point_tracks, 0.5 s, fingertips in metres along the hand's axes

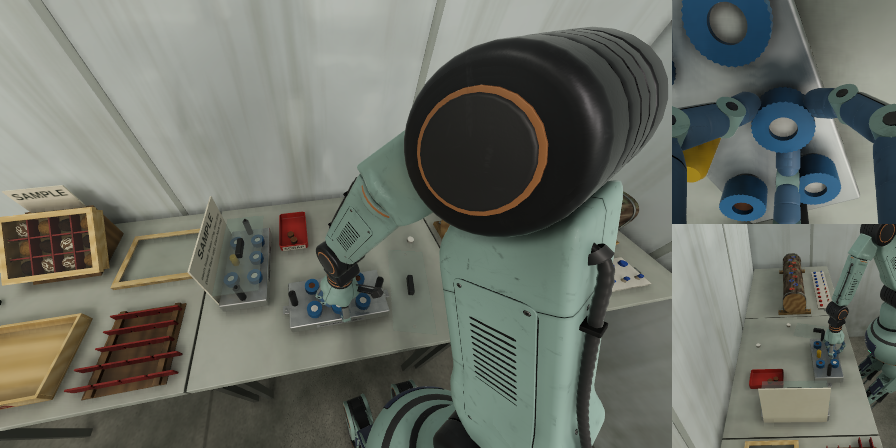R 9 221 649, 0 66 75, -68 55 -48, 34, tips 0 -25 145, 23 10 145, -20 15 145. Base. Camera 1519, 0 -66 -75
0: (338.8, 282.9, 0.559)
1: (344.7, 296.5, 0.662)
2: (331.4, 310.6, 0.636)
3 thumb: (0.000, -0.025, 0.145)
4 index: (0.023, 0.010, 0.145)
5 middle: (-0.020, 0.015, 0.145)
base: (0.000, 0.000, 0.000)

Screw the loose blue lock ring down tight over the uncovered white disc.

0: (338.7, 282.5, 0.557)
1: (344.6, 300.8, 0.652)
2: (331.5, 305.4, 0.643)
3 thumb: (0.001, 0.005, 0.129)
4 index: (-0.019, 0.002, 0.119)
5 middle: (0.008, -0.021, 0.116)
